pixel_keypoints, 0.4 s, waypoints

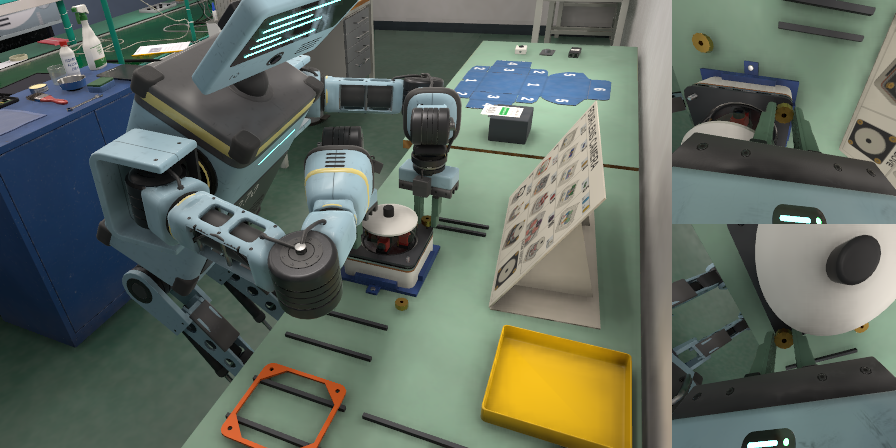R 27 32 1069, 7 83 55, 85 24 -47, 24. L 192 -11 1111, 7 83 55, 86 23 -46, 23. Base. Camera 700, -7 -83 -55

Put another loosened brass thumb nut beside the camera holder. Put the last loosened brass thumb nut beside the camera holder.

R505438485505514483513519490 L592403496595481500587477492
